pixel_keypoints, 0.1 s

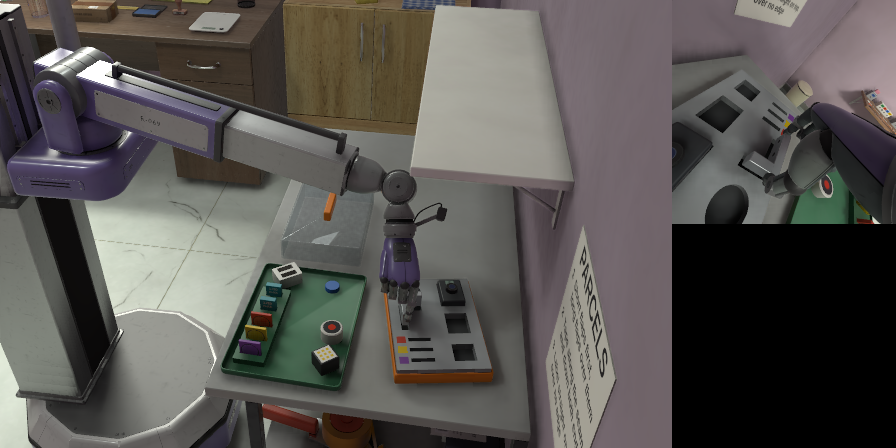R 139 156 1339, 0 81 59, 1 59 -80, 36, tips 15 8 122, 16 86 123, 7 32 70, -8 29 64, -17 31 57. Base. Camera 997, 0 -80 -59

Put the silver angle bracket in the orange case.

R572549502568607498570628507t501523497i502477499m500500500r500500499l500500501
